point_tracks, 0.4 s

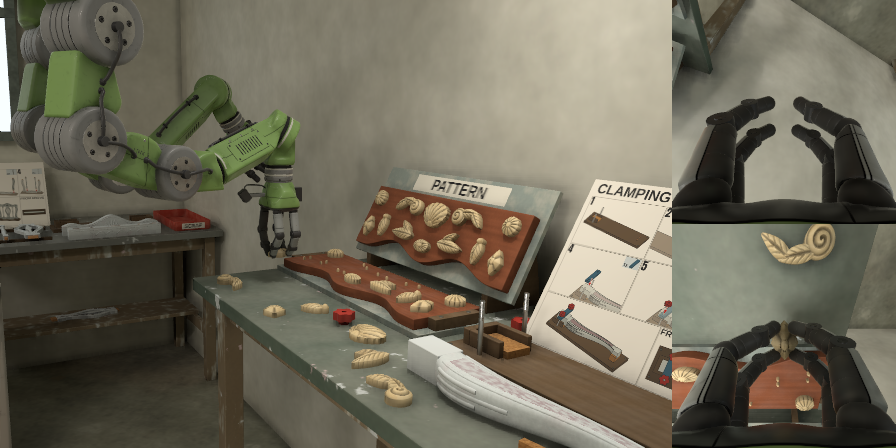R -124 56 1407, -2 98 18, -52 -16 84, 7, tips 19 -11 146, 18 12 146, -18 13 146, -18 -12 146. L -186 -134 1707, 44 72 54, -78 1 62, 19, tips 19 17 147, 18 -18 147, -18 -18 147, -18 17 147. Base. Camera 371, 2 -98 -17
0: (277.9, 193.7, 1.386)
1: (280.5, 250.1, 1.396)
2: (275.0, 247.7, 1.418)
3: (0.019, -0.011, 0.146)
4: (0.018, 0.012, 0.146)
5: (-0.018, 0.013, 0.146)
6: (-0.018, -0.012, 0.146)
10: (240.1, 135.2, 1.643)
11: (258.4, 172.1, 1.720)
12: (269.2, 171.2, 1.695)
13: (0.019, 0.017, 0.147)
14: (0.018, -0.018, 0.147)
15: (-0.018, -0.018, 0.147)
16: (-0.018, 0.017, 0.147)
base: (0.000, 0.000, 0.000)

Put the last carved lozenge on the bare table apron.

0: (304.5, 186.2, 1.459)
1: (305.8, 239.6, 1.471)
2: (301.7, 238.0, 1.488)
3: (0.018, 0.003, 0.140)
4: (0.018, -0.007, 0.137)
5: (-0.018, -0.005, 0.137)
6: (-0.018, 0.007, 0.137)
10: (240.6, 135.6, 1.645)
11: (258.8, 172.5, 1.721)
12: (269.6, 171.6, 1.697)
13: (0.019, 0.018, 0.148)
15: (-0.018, -0.017, 0.147)
